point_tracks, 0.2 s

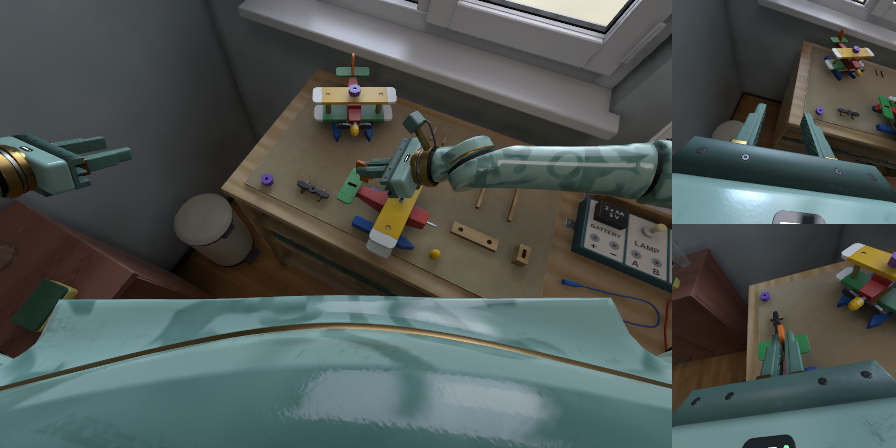R 60 -115 564, -73 -11 68, 46 -81 36, 5. L -397 -131 474, 34 -45 83, 91 37 -18, 50. Base. Camera 1419, 0 -41 -91
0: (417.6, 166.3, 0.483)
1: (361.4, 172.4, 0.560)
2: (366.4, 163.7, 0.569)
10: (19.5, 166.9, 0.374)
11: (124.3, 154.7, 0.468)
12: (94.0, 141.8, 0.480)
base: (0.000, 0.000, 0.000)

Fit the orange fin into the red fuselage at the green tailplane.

0: (405.5, 166.9, 0.485)
1: (351.8, 172.2, 0.563)
2: (355.9, 165.2, 0.570)
10: (19.5, 166.9, 0.374)
11: (124.3, 154.6, 0.467)
12: (94.0, 141.8, 0.480)
